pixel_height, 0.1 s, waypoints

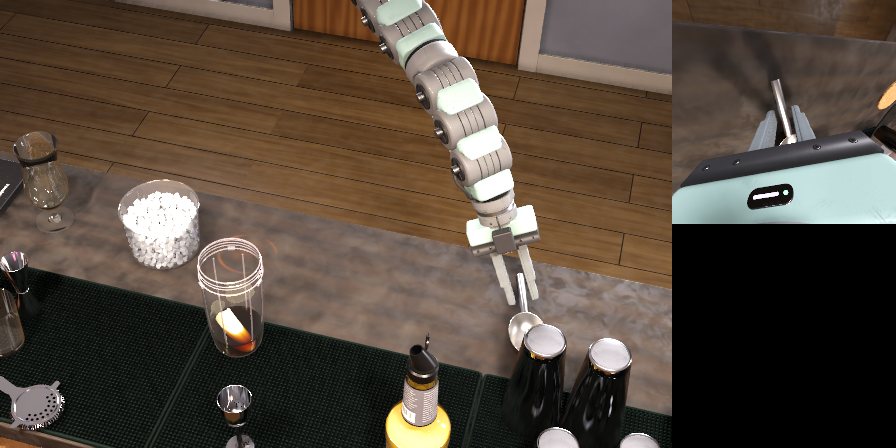R 299 1334 1196, 31 88 -35, 94 -33 2, 28. Base. Camera 1361, -1 70 72, 100 1 0

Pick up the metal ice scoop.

R521294024500500500472 B500499500
